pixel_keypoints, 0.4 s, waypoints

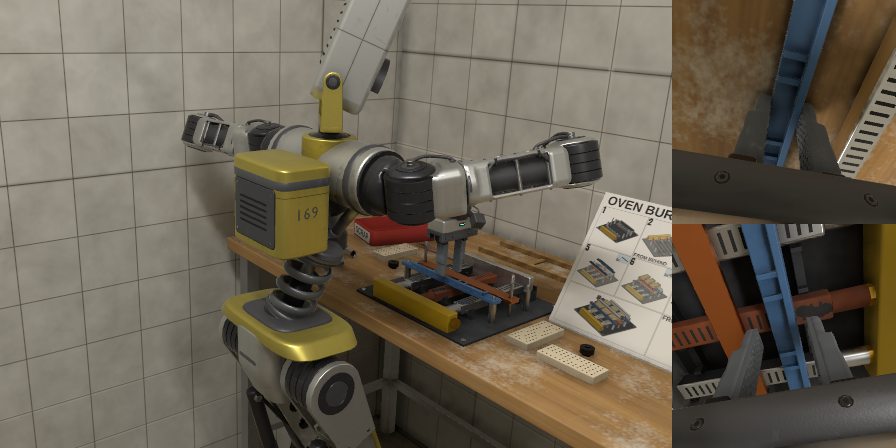R 248 96 1489, -4 96 29, -79 15 -59, 39. L -71 56 1808, -4 96 29, 79 -15 59, 23. Base. Camera 602, 3 -96 -29

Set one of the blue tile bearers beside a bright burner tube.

R615499504620572504601581504 L474469501480531503464536499
